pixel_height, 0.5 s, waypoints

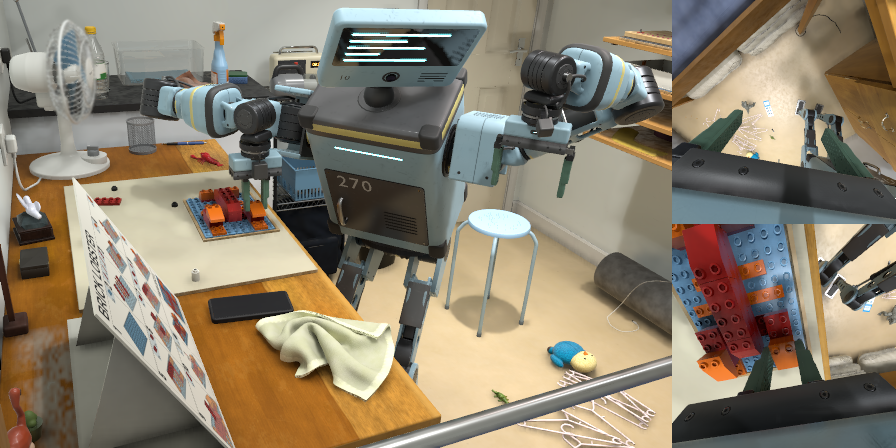R -160 585 1344, 0 100 0, 92 0 39, 30. L 379 418 1107, 0 100 0, -91 0 41, 110. Base. Camera 645, 2 42 91, 100 -5 0

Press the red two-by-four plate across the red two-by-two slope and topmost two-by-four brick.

R254204057500500499515 L526183227 B500500500
